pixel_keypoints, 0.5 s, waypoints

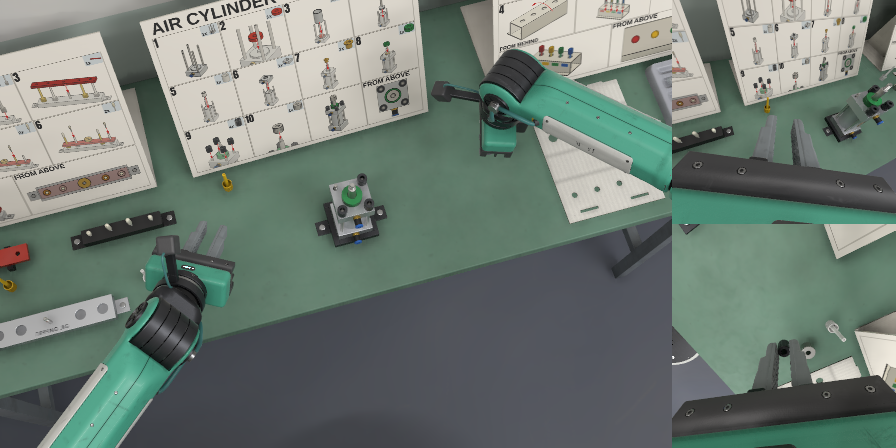R 242 -131 1382, 0 30 95, 5 -95 30, 14. L -179 13 1236, 18 -60 78, 97 22 -6, 19. Camera 1373, 0 -30 -95

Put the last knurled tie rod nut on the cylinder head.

R592313452589369458578358453 L349594500388517500362509500
